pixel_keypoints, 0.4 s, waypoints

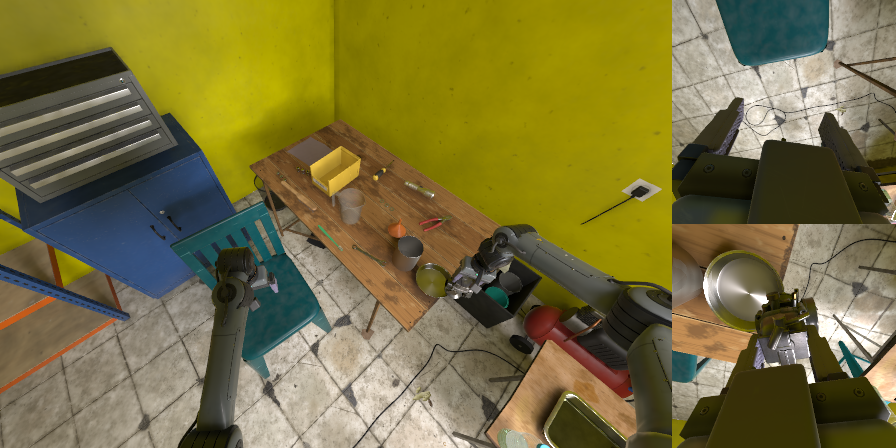R 455 201 876, 0 57 82, 93 30 -21, 53. L -241 210 767, 0 56 83, 97 -21 14, 94. Base. Camera 1725, 0 -56 -83

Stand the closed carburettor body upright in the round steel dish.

R642562498618579497635587500 L411576500 B551538507
